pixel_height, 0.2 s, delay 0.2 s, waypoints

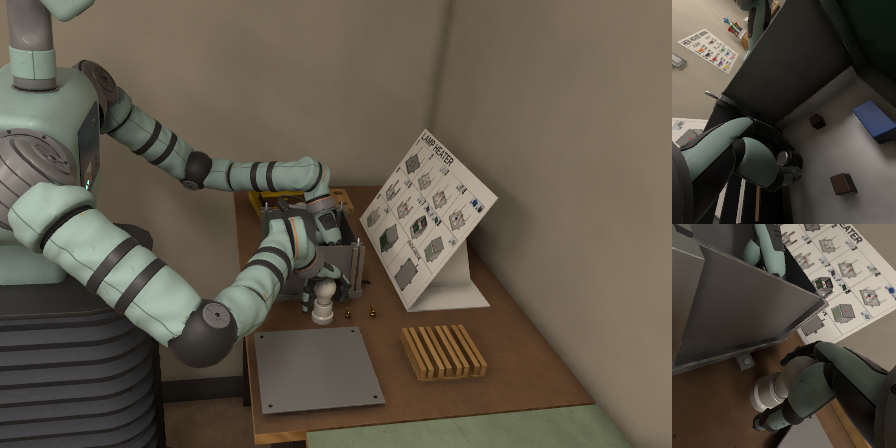R 26 671 951, 0 100 0, 83 0 56, 68, tips 13 -1 104, 20 79 105, 6 79 105. L 37 680 1124, 8 100 6, -54 0 84, 15, tips 13 -26 104, 20 -54 105, 5 -53 106. Base. Camera 708, 4 46 89, 100 -8 0

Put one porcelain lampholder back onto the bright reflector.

R322301037500500500501t500500500i500500500m500500500 L328264021500500500486t503481493i498511496m499510495 B500500500
